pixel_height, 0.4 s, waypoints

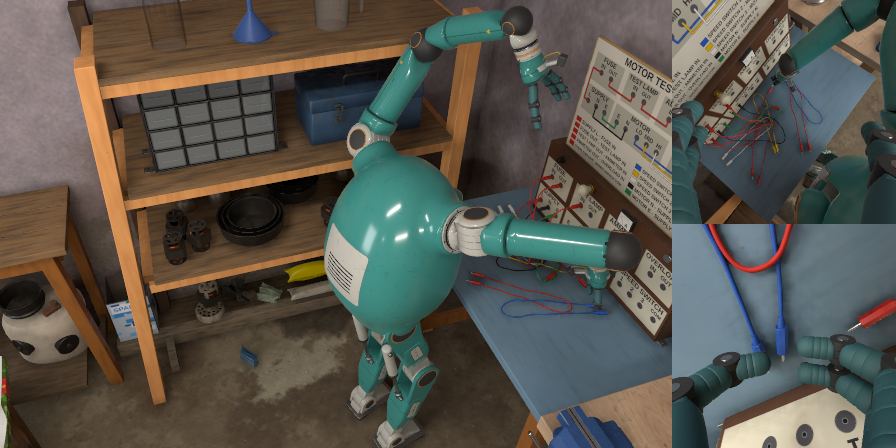R 769 1310 1160, 21 98 2, 19 -6 98, 19, tips 0 -19 129, 12 18 130, -12 18 131. L 531 737 1275, 47 85 -24, -60 11 -79, 126, tips 0 75 145, 12 -74 147, -12 -74 147. Base. Camera 1350, 0 66 75, 100 0 0

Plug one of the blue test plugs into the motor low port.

R591302010500503499500t500500500i500500500m500500500 L549109612
